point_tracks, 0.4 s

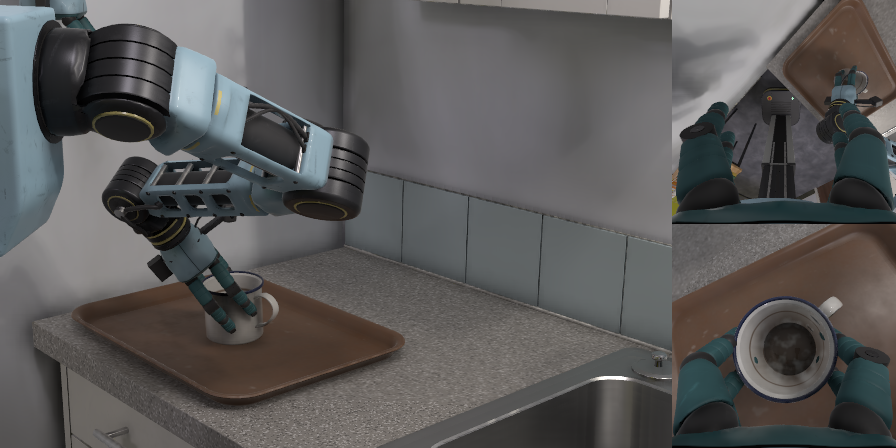R -150 108 1548, 51 69 51, 33 39 -86, 76, tips 19 -47 131, 19 45 131, -19 46 132, -19 -39 131. L -380 -200 1498, -1 97 26, 100 3 -7, 112, tips 19 66 131, 19 -66 131, -19 -66 131, -19 66 131. Camera 568, 1 -97 -26
0: (178.8, 241.6, 1.486)
1: (220.3, 284.5, 1.589)
2: (237.5, 315.3, 1.507)
3: (0.019, -0.047, 0.131)
4: (0.019, 0.045, 0.131)
5: (-0.019, 0.046, 0.132)
6: (-0.019, -0.039, 0.131)
10: (50.8, -13.7, 1.467)
11: (103.6, 77.0, 1.493)
12: (9.0, 75.4, 1.503)
13: (0.019, 0.066, 0.131)
14: (0.019, -0.066, 0.131)
15: (-0.019, -0.066, 0.131)
16: (-0.019, 0.066, 0.131)

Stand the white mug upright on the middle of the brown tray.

0: (178.7, 241.6, 1.486)
1: (219.3, 282.9, 1.594)
2: (238.3, 317.1, 1.502)
3: (0.019, -0.053, 0.131)
4: (0.019, 0.052, 0.131)
5: (-0.019, 0.052, 0.131)
6: (-0.019, -0.047, 0.131)
10: (50.9, -13.8, 1.467)
11: (103.8, 76.9, 1.493)
12: (9.2, 75.4, 1.503)
